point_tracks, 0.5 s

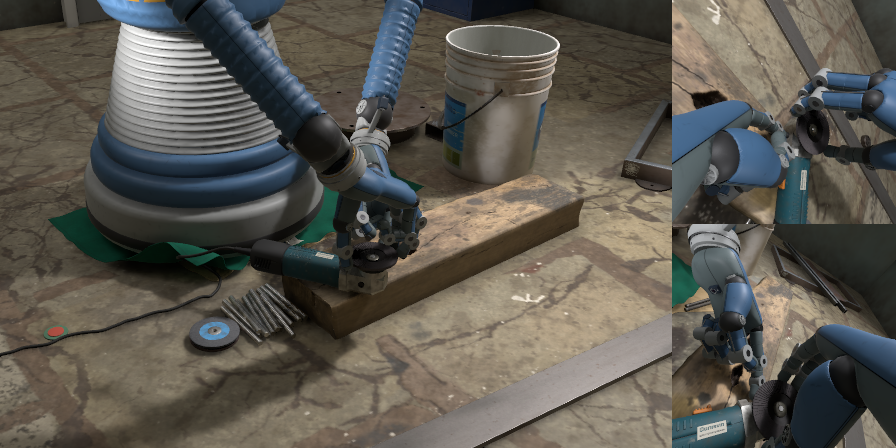R 74 52 1524, -1 87 49, 86 -24 45, 94, tips 26 13 198, 42 133 200, 11 133 200, -18 65 106. L 3 10 1619, -67 56 -49, -63 -77 -3, 0, tips 55 -124 151, 50 -176 193, 10 -65 103, -18 -60 95. Camera 976, 1 -87 -49
0: (375.2, 195.1, 1.465)
1: (347.8, 257.5, 1.499)
2: (397.0, 242.5, 1.550)
3: (0.026, 0.013, 0.198)
4: (0.042, 0.133, 0.200)
5: (0.011, 0.133, 0.200)
6: (-0.018, 0.065, 0.106)
10: (373.8, 196.2, 1.678)
11: (333.6, 224.2, 1.619)
12: (339.7, 231.6, 1.620)
13: (0.055, -0.124, 0.151)
14: (0.050, -0.176, 0.193)
15: (0.010, -0.065, 0.103)
16: (-0.018, -0.060, 0.095)

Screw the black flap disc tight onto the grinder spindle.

0: (375.5, 195.0, 1.466)
1: (351.8, 256.2, 1.503)
2: (393.7, 243.4, 1.546)
3: (0.028, 0.041, 0.196)
4: (0.041, 0.119, 0.199)
5: (0.011, 0.118, 0.197)
6: (-0.018, 0.065, 0.099)
10: (373.8, 196.1, 1.677)
11: (333.5, 224.0, 1.619)
12: (339.6, 231.5, 1.619)
14: (0.051, -0.176, 0.193)
15: (0.009, -0.065, 0.104)
